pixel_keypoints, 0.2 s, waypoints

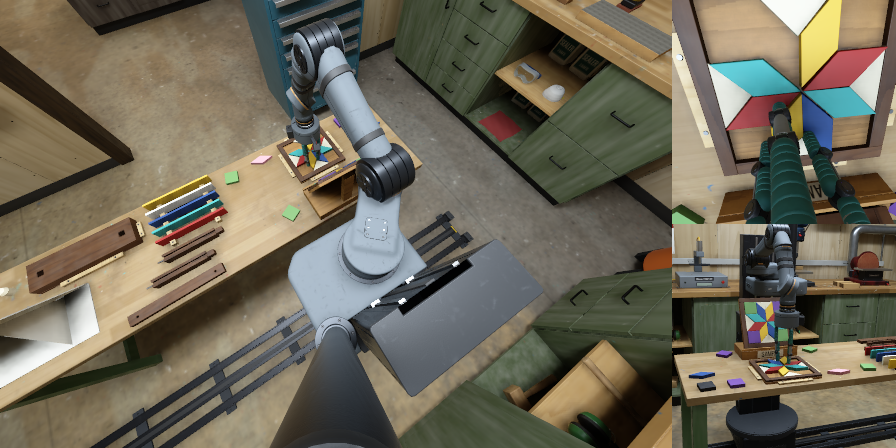R -108 -286 970, 0 36 93, 35 -87 34, 45. Base. Camera 839, 0 -36 -93

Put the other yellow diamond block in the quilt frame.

R471372501472408503477394498
